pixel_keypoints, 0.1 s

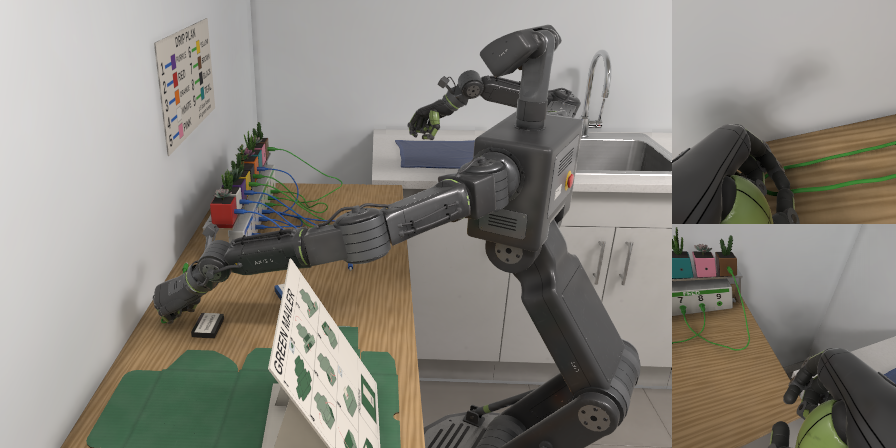R 254 -257 1942, -31 94 11, -66 -30 69, 9, tips 17 30 106, 18 64 108, 7 44 74, -10 40 66, -21 39 60. L -343 193 1385, -4 65 76, 99 -5 10, 0, tips 18 -38 107, 19 -51 109, 7 -45 63, -10 -43 56, -22 -42 51. Base. Camera 764, -1 -91 -41

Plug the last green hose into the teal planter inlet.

R594317500586376499577372502t500500500i500500500m500500500r500500500l500500500 L333599473347646475335648474t500494497i501506496m500500501r500499500l501501501 B500500500
